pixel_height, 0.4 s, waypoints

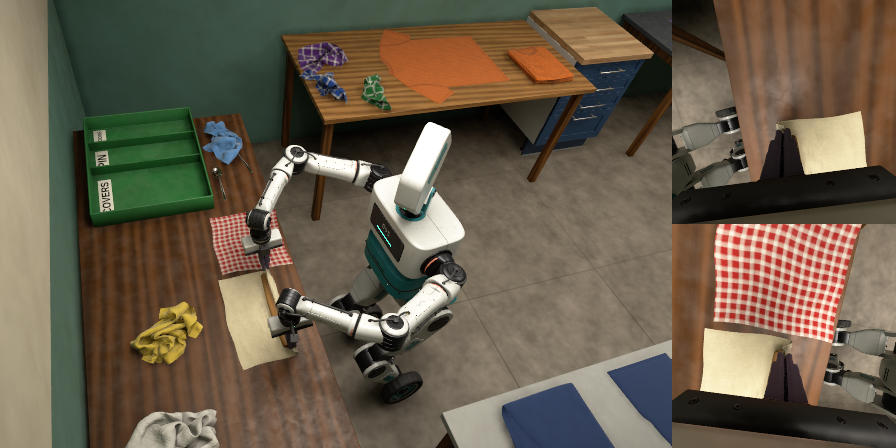R -62 1537 1138, 10 99 4, 93 -11 35, 2. L 50 1535 837, 9 100 4, -93 10 -34, 2. Base. Camera 1606, 9 74 66, 99 -12 0

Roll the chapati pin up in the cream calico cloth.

R258268060503501493499 L284346062502500492499
